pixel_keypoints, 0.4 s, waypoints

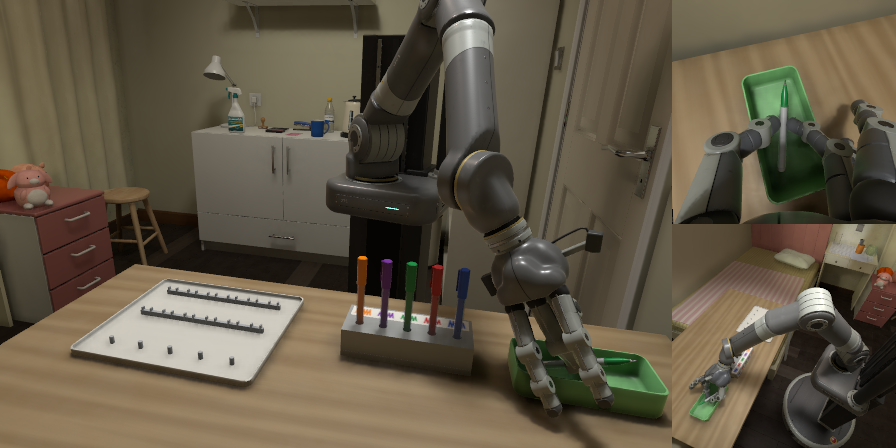R 334 180 609, 50 86 -6, -53 26 -81, 6, tips 0 -17 175, 30 96 176, 0 13 177, -30 95 176. Camera 406, 2 -95 -32

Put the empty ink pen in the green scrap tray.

R696581500743686503741703497t500497500i500500500m500503501r500500500
